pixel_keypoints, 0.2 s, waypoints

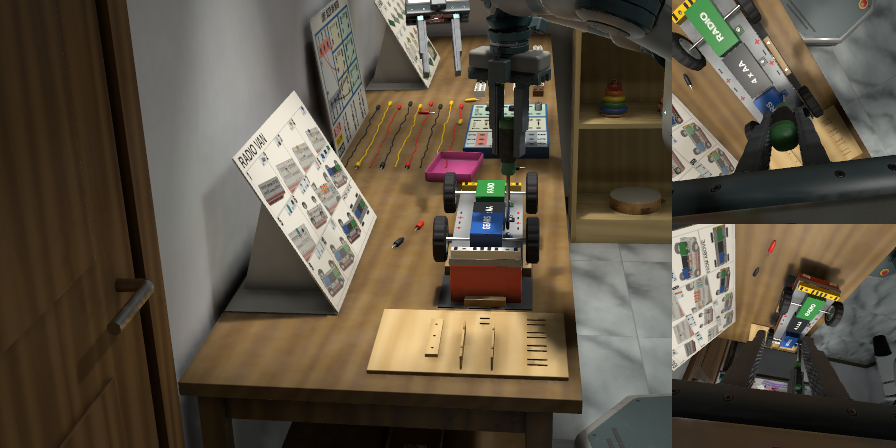R 213 -310 2002, 4 94 -34, 100 -5 -3, 52. L 294 -130 1694, 6 93 36, 80 17 -57, 29. Base. Camera 760, -6 -93 -36

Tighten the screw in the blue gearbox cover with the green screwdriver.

R600191500587270500622267500 L671292502680397504660392500 B500500500
